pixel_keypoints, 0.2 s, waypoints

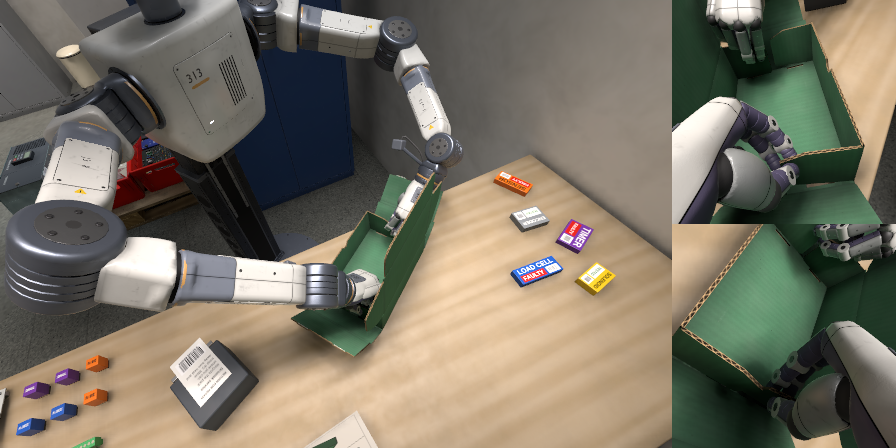R 56 186 700, 18 76 62, 60 -59 54, 0, tips 14 38 123, 23 50 125, 6 50 123, -10 43 56, -22 42 51. L 146 1 817, -28 50 82, 34 -74 58, 0, tips 17 -45 121, 22 -57 122, 4 -58 122, -9 -30 77, -19 -32 72. Base. Camera 726, -11 -60 -79

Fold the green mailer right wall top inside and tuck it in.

R517571500522628500527618500t507527487i496484492m499496499r500500500l501500500 L577465506555498506553507506t503476486i498511495m501510495r499497506l502500501 B500500500
